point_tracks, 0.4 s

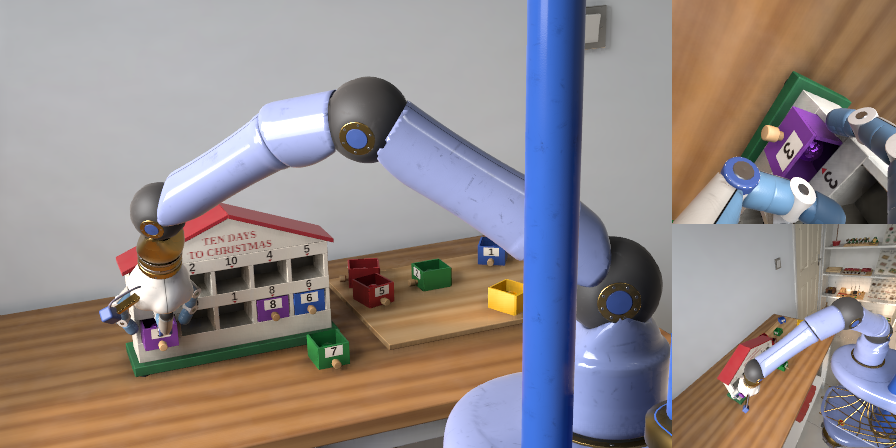R -256 159 1465, -11 70 71, -32 -70 64, 61, tips 0 29 102, 38 21 147, -38 22 147. Base. Camera 683, -5 -95 -32
0: (159.4, 277.3, 1.380)
1: (166.4, 353.2, 1.439)
2: (154.7, 310.7, 1.491)
3: (0.000, 0.029, 0.102)
4: (0.038, 0.021, 0.147)
5: (-0.038, 0.022, 0.147)
base: (0.000, 0.000, 0.000)

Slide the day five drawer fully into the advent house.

0: (172.5, 293.8, 1.352)
1: (179.0, 370.4, 1.410)
2: (166.7, 326.7, 1.462)
4: (0.037, 0.021, 0.147)
